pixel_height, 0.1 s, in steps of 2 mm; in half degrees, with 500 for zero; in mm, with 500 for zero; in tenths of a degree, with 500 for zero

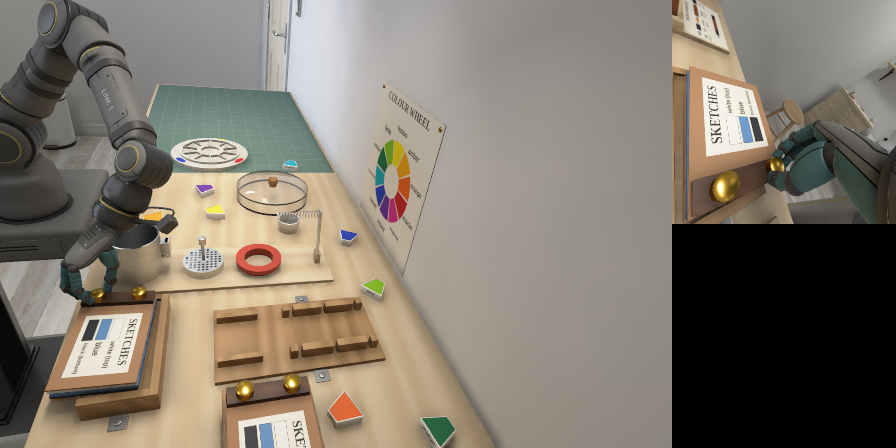R -319 475 465, 0 100 0, -67 0 -74, 14, tips 13 26 104, 20 53 106, 5 52 105. Base. Camera 1350, 7 54 84, 99 -13 0

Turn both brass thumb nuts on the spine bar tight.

R097290438500532500486t503521491i497486495m500489495 B500500500
